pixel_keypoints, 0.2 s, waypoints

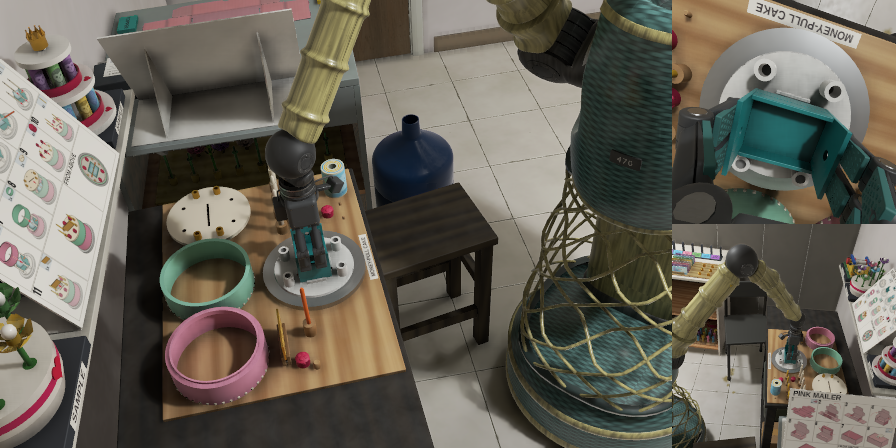R -51 43 1447, 12 71 69, 17 68 -72, 83. Camera 1104, -11 -71 -69

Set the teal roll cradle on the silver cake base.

R465465501470508499477559503
